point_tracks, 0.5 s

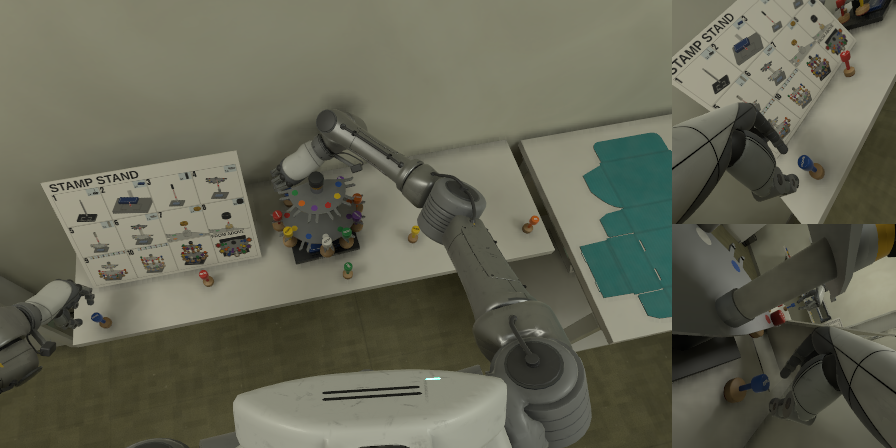R -133 -107 1235, -45 19 87, -70 52 -48, 19, tips 15 26 134, 16 75 136, 7 47 80, -11 44 71. L -570 197 1080, 0 44 90, -27 86 -43, 19, tips 14 -26 134, 17 -75 136, 7 -46 80, -11 -44 71. Base. Camera 1144, 0 -44 -90
0: (301.9, 168.1, 1.130)
1: (289.2, 178.1, 1.244)
2: (277.9, 185.3, 1.225)
3: (0.015, 0.026, 0.134)
4: (0.016, 0.075, 0.136)
5: (0.007, 0.047, 0.080)
6: (-0.011, 0.044, 0.071)
10: (54.9, 293.6, 0.973)
11: (78.3, 318.4, 1.072)
12: (86.9, 302.2, 1.088)
13: (0.014, -0.026, 0.134)
14: (0.017, -0.075, 0.136)
15: (0.007, -0.046, 0.080)
16: (-0.011, -0.044, 0.071)
base: (0.000, 0.000, 0.000)

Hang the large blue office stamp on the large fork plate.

0: (307.0, 178.0, 1.146)
1: (292.6, 188.0, 1.258)
2: (284.5, 193.3, 1.244)
3: (0.016, 0.033, 0.134)
4: (0.017, 0.065, 0.135)
5: (0.007, 0.047, 0.081)
10: (54.9, 293.5, 0.972)
11: (78.4, 318.3, 1.072)
12: (87.0, 302.1, 1.088)
13: (0.015, -0.026, 0.134)
14: (0.016, -0.075, 0.136)
15: (0.007, -0.047, 0.079)
